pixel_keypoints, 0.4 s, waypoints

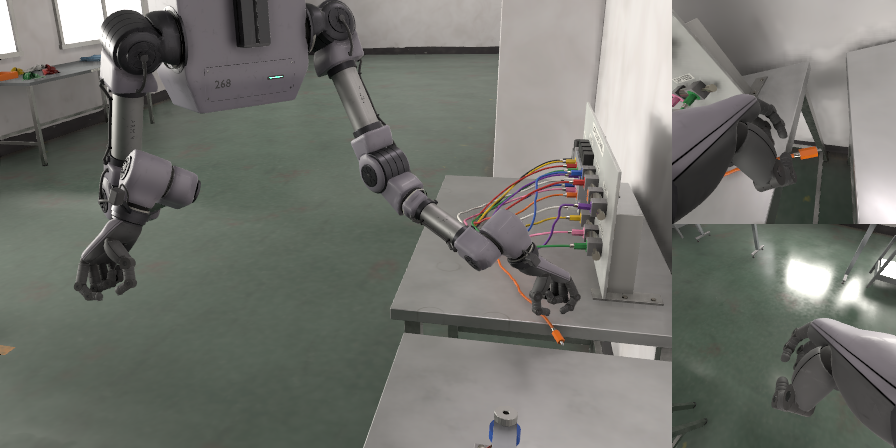R -383 128 1097, 25 95 -16, -92 29 26, 12, tips 15 28 108, 23 65 109, 5 43 74, -11 40 66, -27 38 60. L 464 193 1365, 9 98 17, -94 13 -31, 11, tips 16 -28 108, 22 -64 110, 5 -44 74, -11 -40 66, -27 -37 59. Base. Camera 710, -4 -94 -35

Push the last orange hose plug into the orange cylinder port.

R263510500 L710580507705664506719658509t499500500i500500500m500500500r500500500l500500500 B500500500
